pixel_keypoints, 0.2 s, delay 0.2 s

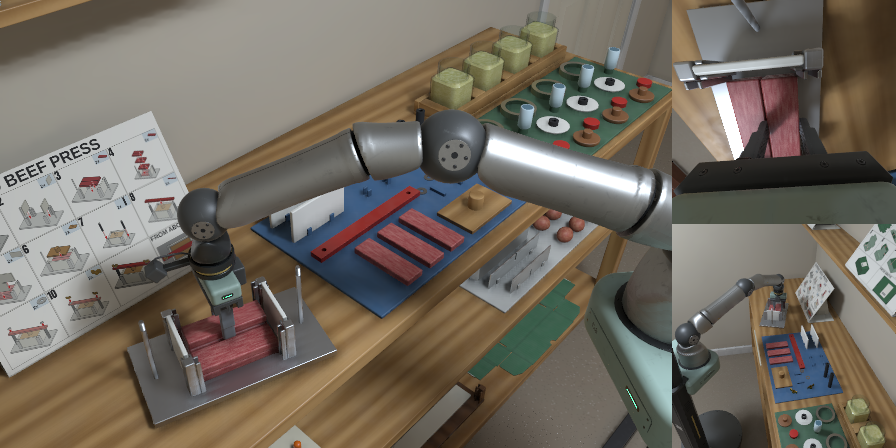R -187 159 1122, 1 77 63, -46 -56 69, 42. Base. Camera 892, -1 -78 -63

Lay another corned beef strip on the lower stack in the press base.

R377557495394661491378615500 B500500500
